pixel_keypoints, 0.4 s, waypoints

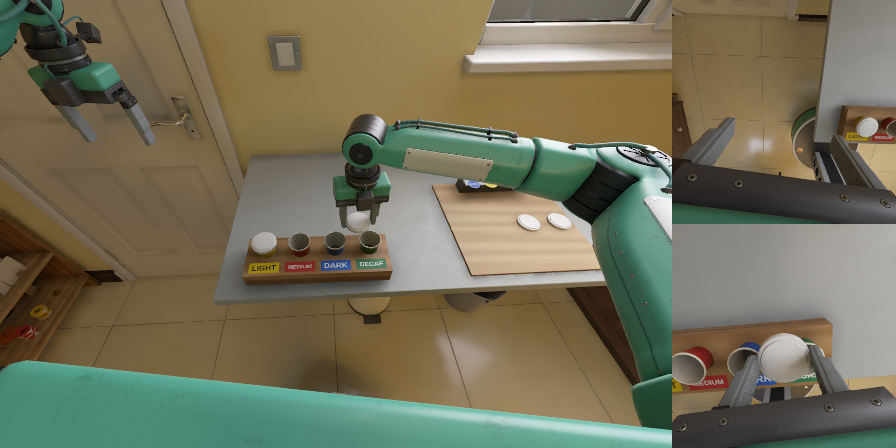R 52 -9 612, 1 65 76, 99 -11 9, 59. L -417 -169 499, 0 65 76, 100 7 -6, 110. Base. Camera 582, 0 -65 -76

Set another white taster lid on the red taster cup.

R475440463463501468493497468 L235264500
